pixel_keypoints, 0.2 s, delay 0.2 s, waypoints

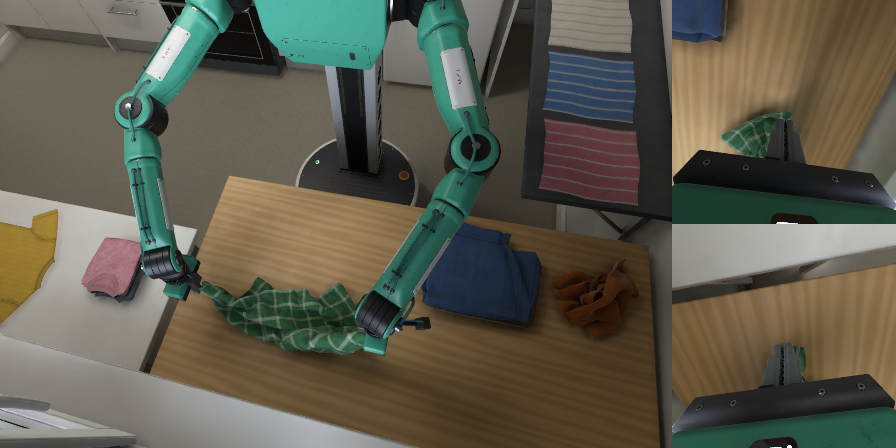R -394 182 1207, 9 44 89, 23 -88 41, 2. L 103 265 1015, 10 43 90, -24 88 -40, 2. Base. Camera 1984, -9 -43 -90

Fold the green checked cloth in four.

R343574499359598501361591498 L551660547550680544551671540 B500499500
